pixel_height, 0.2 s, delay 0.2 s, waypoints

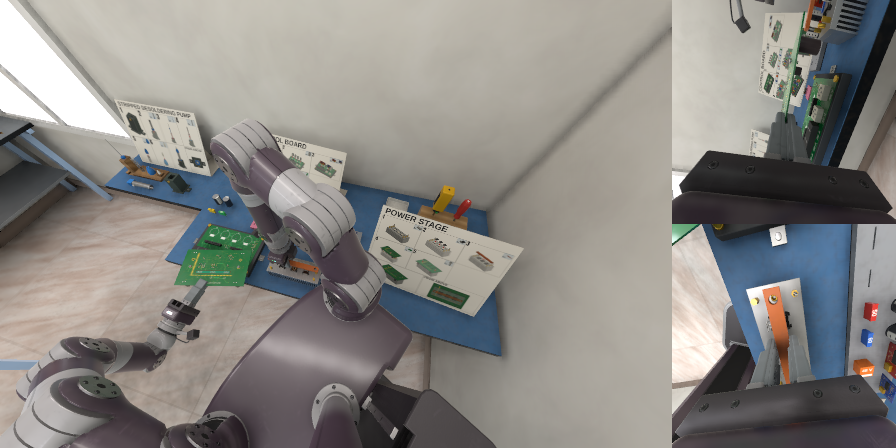R -172 746 320, 0 100 0, 27 0 96, 17. L -439 733 233, 38 -1 92, 0 100 1, 2. Base. Head -49 57. Camera 848, 0 84 54, 100 0 0

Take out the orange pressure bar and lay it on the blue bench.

R289249131500499500483 L198283117500500500498 B500500500 E503500
